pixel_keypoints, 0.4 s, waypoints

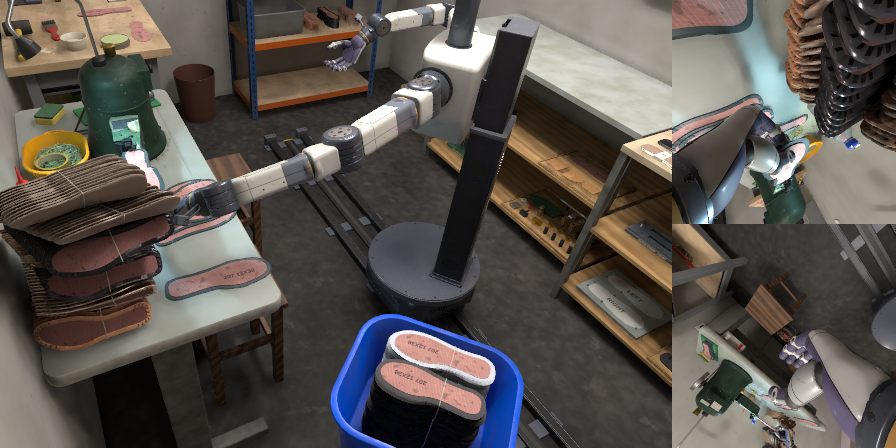R -25 -634 1933, -85 29 -44, -15 67 72, 47, tips 15 16 124, 21 78 126, 4 78 126, -13 78 122, -28 80 109. L -455 -55 1251, -87 -43 25, 21 -77 -61, 0, tips 16 -34 124, 20 -49 125, 4 -48 126, -13 -47 122, -28 -49 109. Base. Camera 1706, 6 -76 -65

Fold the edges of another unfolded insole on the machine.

R519241500494234498491262502t500500500i500500500m500500500r500499500l500500500 L352497500313458498314472502t500487496i500506498m501506497r500500500l500500500 B500500500
